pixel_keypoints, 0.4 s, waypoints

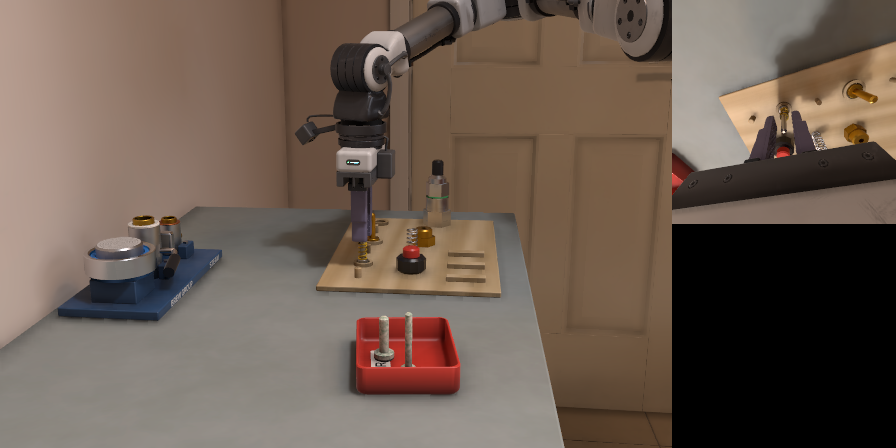R 36 8 1128, 1 97 26, 22 -25 94, 22. Base. Camera 360, -2 -97 -26

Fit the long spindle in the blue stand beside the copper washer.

R524381500524510509527505491
